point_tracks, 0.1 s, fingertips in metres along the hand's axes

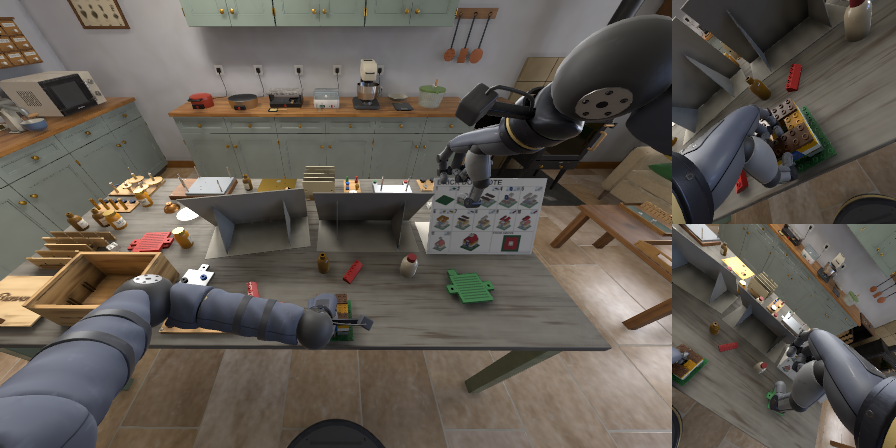R 204 -54 397, 0 73 68, -13 -67 73, 27, tips 16 18 107, 16 76 107, 7 43 74, -10 40 66, -21 39 59. L -11 277 643, 9 74 67, 1 67 -74, 17, tips 18 -24 107, 18 -68 108, 6 -45 63, -10 -43 56, -22 -42 51. Base. Head 0 43. Camera 710, 0 -73 -68
0: (480.0, 122.2, 0.315)
1: (456.9, 200.5, 0.380)
2: (443.6, 185.4, 0.414)
3 thumb: (0.016, 0.018, 0.107)
4 index: (0.016, 0.076, 0.107)
5 middle: (0.007, 0.043, 0.074)
6 ring: (-0.010, 0.040, 0.066)
7 little: (-0.021, 0.039, 0.059)
10: (326.5, 297.6, 0.563)
11: (331.2, 325.7, 0.630)
12: (331.2, 313.0, 0.657)
13 thumb: (0.018, -0.024, 0.107)
14 index: (0.018, -0.068, 0.108)
15 middle: (0.006, -0.045, 0.063)
16 ring: (-0.010, -0.043, 0.056)
17 little: (-0.022, -0.042, 0.051)
base: (0.000, 0.000, 0.000)
head: (0.000, 0.751)

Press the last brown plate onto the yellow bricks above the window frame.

0: (480.0, 122.2, 0.315)
1: (456.9, 200.5, 0.380)
2: (443.5, 185.3, 0.414)
3 thumb: (0.016, 0.017, 0.107)
4 index: (0.016, 0.076, 0.108)
5 middle: (0.007, 0.043, 0.075)
7 little: (-0.021, 0.040, 0.059)
10: (326.6, 297.2, 0.562)
11: (331.2, 326.2, 0.627)
12: (331.2, 312.0, 0.658)
13 thumb: (0.017, -0.020, 0.108)
14 index: (0.017, -0.071, 0.108)
15 middle: (0.006, -0.044, 0.063)
17 little: (-0.022, -0.042, 0.050)
head: (0.002, 0.751)
